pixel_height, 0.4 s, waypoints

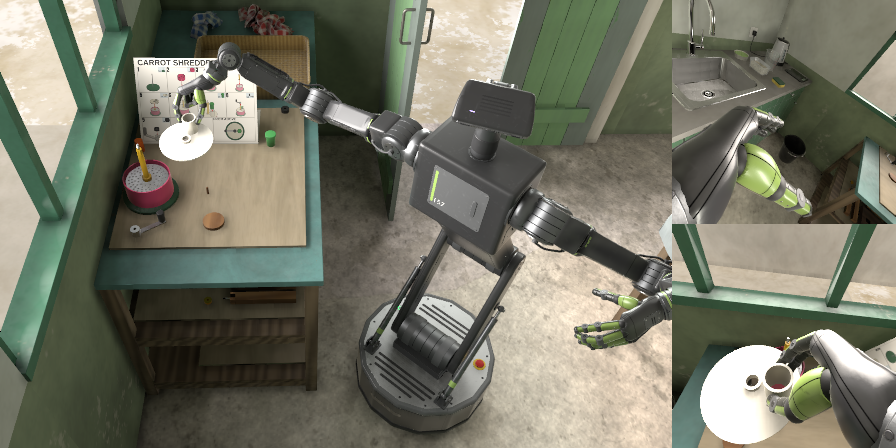R -395 1219 1417, -10 87 -49, -98 0 20, 34, tips 16 21 124, 23 70 126, 6 70 125, -10 43 56, -22 42 51. L 576 1119 710, -73 50 47, 54 -1 84, 96, tips 15 12 123, 21 -106 124, 4 -106 125, -13 -107 122, -28 -104 102. Base. Camera 1575, 2 77 64, 100 -3 0

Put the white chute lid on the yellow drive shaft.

R189118356499500500484t502520495i499488498m501491497r500500500l501499501 L588309457500500500500 B457404548
